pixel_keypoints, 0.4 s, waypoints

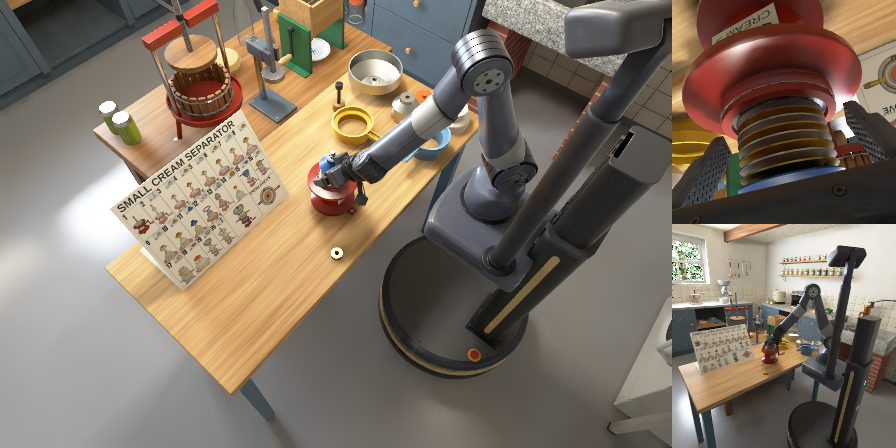R -9 -147 1281, -41 -3 91, -78 54 -33, 103. Base. Camera 1155, 1 -51 -86

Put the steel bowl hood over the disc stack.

R515409484511399484480429486 B500500500
